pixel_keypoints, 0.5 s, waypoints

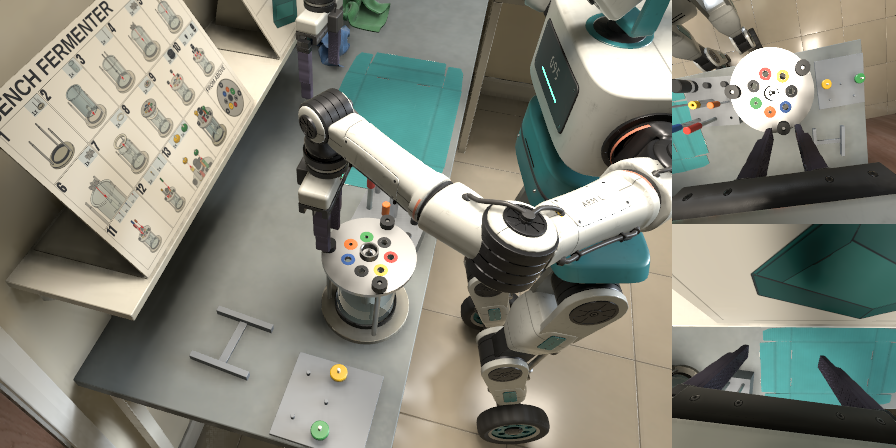R -33 -330 1226, -1 63 77, 41 -70 58, 128. L -14 16 957, 0 63 77, -32 73 -60, 40. Base. Camera 973, 0 -63 -77

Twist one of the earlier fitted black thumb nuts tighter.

R483204500 L493459523489537530495517512 B500500500
